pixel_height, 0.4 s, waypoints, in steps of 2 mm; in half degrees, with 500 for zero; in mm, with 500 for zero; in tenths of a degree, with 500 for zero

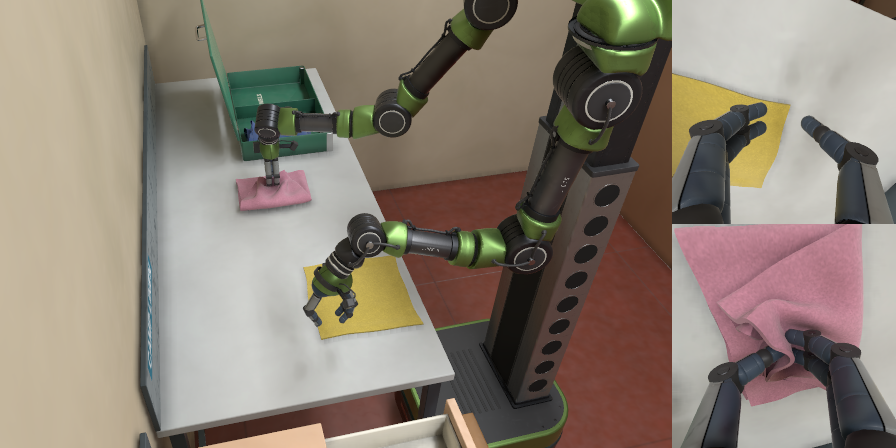R -187 1117 1520, 3 99 -15, 19 -15 -97, 0, tips 0 -5 141, 12 9 144, -12 9 144. L -7 1065 931, -5 100 -2, -92 -5 -40, 37, tips 0 28 146, 12 -27 147, -12 -27 147. Base. Camera 1953, 0 65 76, 100 -1 0

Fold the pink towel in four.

R271180418497500500500t500520487i500481490m500481490 L329316444500500500499t500500500i500500500m500500500 B500500500
